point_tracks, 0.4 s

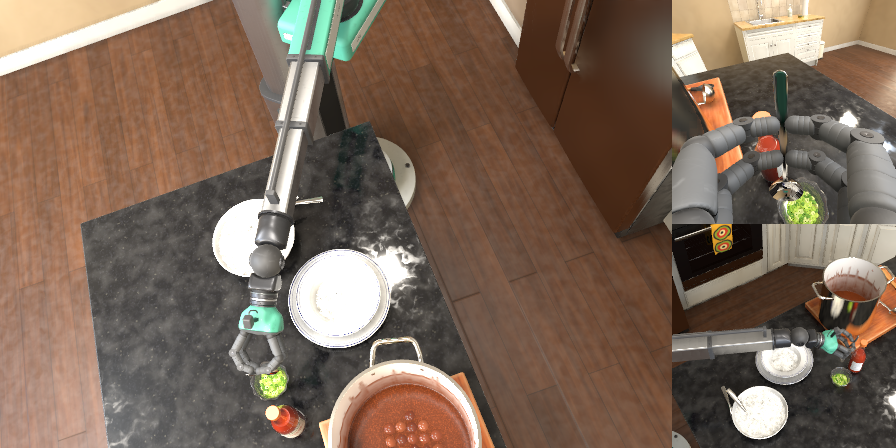R -172 326 1298, -8 100 -2, -97 -8 22, 4, tips 18 -11 130, 18 9 130, -18 8 131, -18 -9 131. Camera 1526, -15 -42 -90
0: (260.9, 317.6, 1.301)
1: (261.3, 373.4, 1.295)
2: (251.0, 372.0, 1.301)
3: (0.018, -0.011, 0.130)
4: (0.018, 0.009, 0.130)
5: (-0.018, 0.008, 0.131)
6: (-0.018, -0.009, 0.131)

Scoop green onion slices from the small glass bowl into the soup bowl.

0: (248.2, 319.7, 1.296)
1: (242.9, 375.8, 1.287)
2: (234.5, 373.9, 1.292)
3: (0.018, -0.009, 0.129)
4: (0.018, 0.004, 0.128)
5: (-0.018, 0.005, 0.128)
6: (-0.018, -0.004, 0.128)
